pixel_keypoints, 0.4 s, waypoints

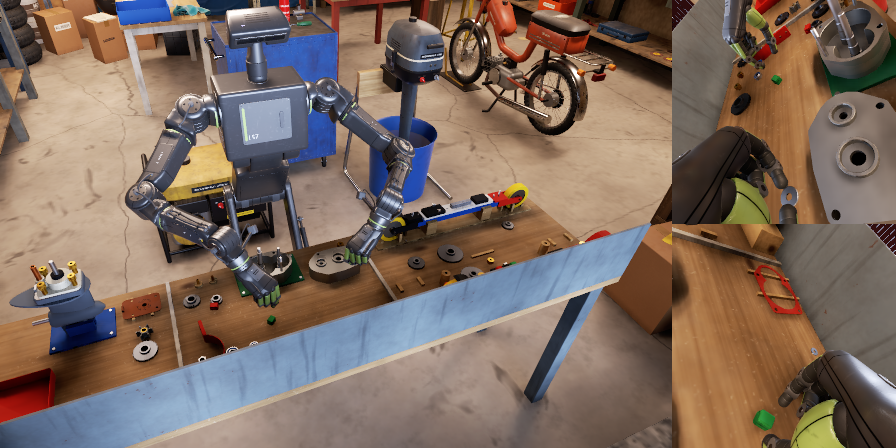R -198 219 1329, -1 77 64, 89 30 -34, 17, tips 15 24 124, 15 69 125, 6 44 74, -10 40 66, -21 39 59. L 66 119 1446, -1 77 63, 76 -41 51, 9, tips 16 -26 107, 19 -56 108, 6 -45 66, -10 -42 59, -21 -41 53. Base. Camera 1089, 1 -77 -64

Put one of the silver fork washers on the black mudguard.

R426569500423609501436618499t500500500i500500500m500500500r499500500l500500500 L543477524541519523539524524t500497499i501505498m500500501r500500500l500500500 B500500500
